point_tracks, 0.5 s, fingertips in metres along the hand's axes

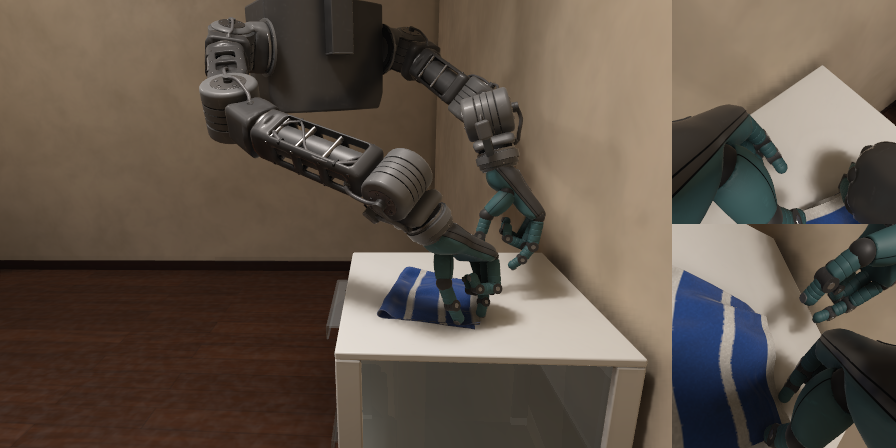R 194 127 654, 14 99 4, 90 -14 40, 14, tips 15 26 125, 15 67 125, 6 44 70, -10 40 66. L 256 48 710, -39 91 14, -89 -41 19, 25, tips 15 -19 124, 15 -74 125, 6 -44 75, -10 -40 66. Base. Camera 1209, -4 -96 -28
0: (458.4, 228.4, 0.649)
1: (459.3, 312.7, 0.647)
2: (477.8, 307.6, 0.661)
3 thumb: (0.015, 0.026, 0.125)
4 index: (0.015, 0.067, 0.125)
5 middle: (0.006, 0.044, 0.070)
6 ring: (-0.010, 0.040, 0.066)
10: (531.1, 183.0, 0.693)
11: (483.5, 247.3, 0.714)
12: (510.6, 259.1, 0.706)
13 thumb: (0.015, -0.019, 0.124)
14 index: (0.015, -0.074, 0.125)
15 middle: (0.006, -0.044, 0.075)
16 ring: (-0.010, -0.040, 0.066)
base: (0.000, 0.000, 0.000)

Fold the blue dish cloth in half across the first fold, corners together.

0: (457.4, 210.8, 0.642)
1: (457.4, 296.0, 0.640)
2: (476.8, 291.1, 0.654)
4 index: (0.015, 0.068, 0.125)
5 middle: (0.006, 0.044, 0.074)
10: (531.0, 183.0, 0.693)
11: (483.5, 247.3, 0.714)
12: (510.5, 259.2, 0.706)
16 ring: (-0.010, -0.041, 0.065)
